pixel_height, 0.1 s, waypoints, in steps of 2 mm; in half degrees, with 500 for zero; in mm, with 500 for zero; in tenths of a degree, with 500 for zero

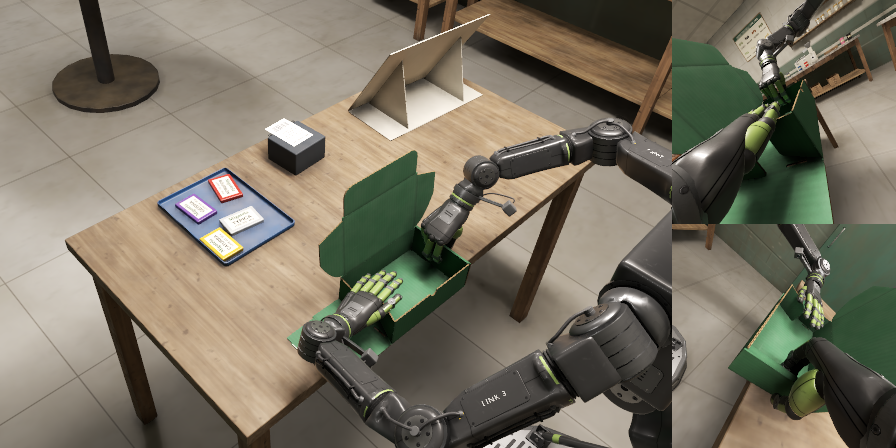R 291 1079 1035, -4 100 0, -73 -3 -68, 15, tips 13 21 124, 21 51 121, 5 51 120, -9 43 53, -21 42 51. L 146 1115 870, 39 85 36, -44 51 -74, 27, tips 48 -107 73, 27 -143 97, 4 -153 102, -17 -145 97, -39 -123 85. Base. Camera 1921, 3 69 72, 100 -5 0

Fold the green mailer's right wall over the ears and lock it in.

R439261413500501496485i499494497m501494496r500501501l500500501 L378325397499501500502t502502503i501500500m500500500l500500500 B500500500
